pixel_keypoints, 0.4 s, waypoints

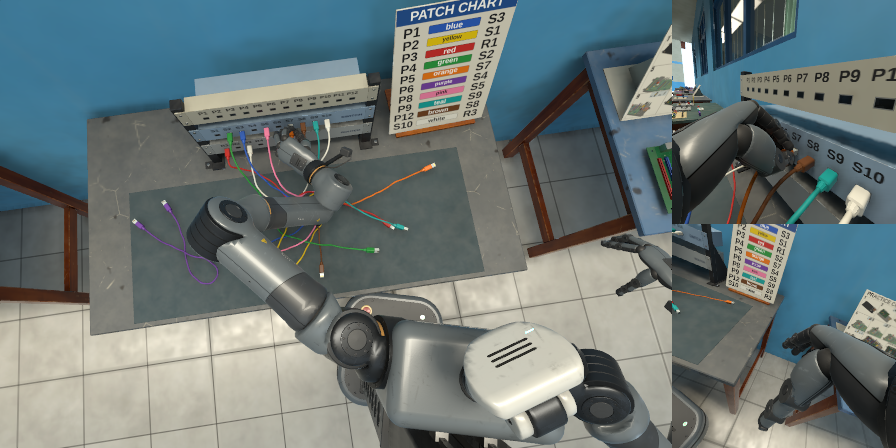R 677 104 969, -30 24 92, -7 -97 23, 96, tips 17 -13 122, 29 106 123, 6 107 125, -18 107 121. L -116 -244 1066, -14 -65 75, 89 25 38, 2, tips 17 -36 123, 24 -51 123, 6 -58 124, -14 -43 56. Base. Camera 1196, 0 -21 -98

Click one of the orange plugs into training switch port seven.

R829550501t500500500i500500500m500500500r500500500 L459393503458360501454357504t499485495i500505499m500510496r500501500 B500500500
